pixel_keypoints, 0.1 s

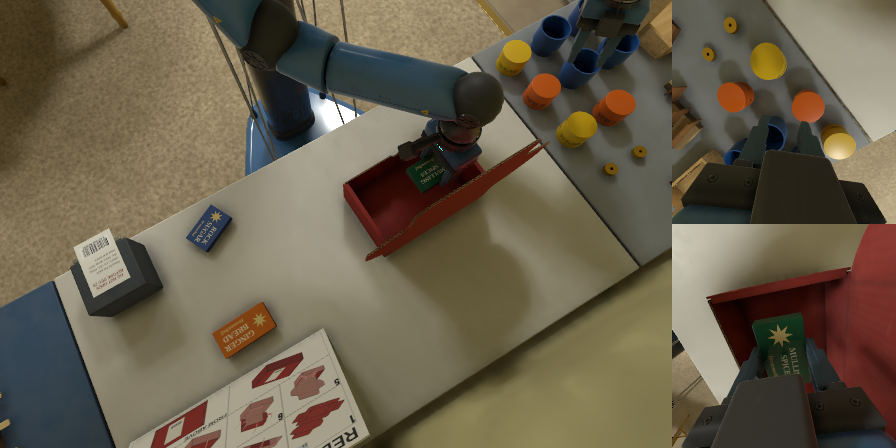R 199 -113 754, 2 27 96, 53 82 -24, 56. L 498 -333 761, 13 43 89, -91 -30 28, 40. Base. Camera 804, -3 -26 -96

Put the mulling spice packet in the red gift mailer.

R612384565589406554606442558 L780162499 B500500500
